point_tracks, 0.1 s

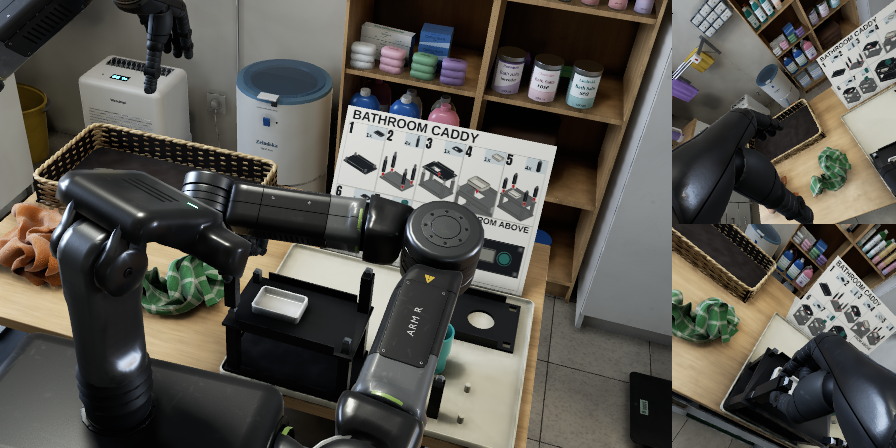R -160 70 1180, -6 80 59, 30 -55 78, 4, tips 15 33 124, 16 60 126, 7 45 63, -10 43 56, -22 42 51. L -233 -218 1064, -6 80 60, -23 57 -79, 96, tips 15 12 123, 21 -106 124, 4 -106 125, -13 -107 122, -28 -104 102. Base. Camera 996, 6 -80 -59
0: (229.5, 204.5, 1.109)
1: (227.7, 273.0, 1.171)
2: (234.1, 263.6, 1.190)
3: (0.015, 0.033, 0.124)
4: (0.016, 0.060, 0.126)
5: (0.007, 0.045, 0.063)
6: (-0.010, 0.043, 0.056)
7: (-0.022, 0.042, 0.051)
10: (160.8, -19.5, 0.993)
11: (149.7, 83.7, 1.019)
12: (183.4, 49.6, 1.110)
13: (0.015, 0.012, 0.123)
14: (0.021, -0.106, 0.124)
15: (0.004, -0.106, 0.125)
16: (-0.013, -0.107, 0.122)
17: (-0.028, -0.104, 0.102)
base: (0.000, 0.000, 0.000)

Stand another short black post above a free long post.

0: (228.7, 205.4, 1.109)
1: (228.1, 272.7, 1.173)
2: (233.4, 264.9, 1.189)
3: (0.022, 0.075, 0.101)
4: (0.025, 0.018, 0.100)
10: (160.5, -19.5, 0.993)
11: (149.5, 83.7, 1.019)
12: (183.2, 49.6, 1.110)
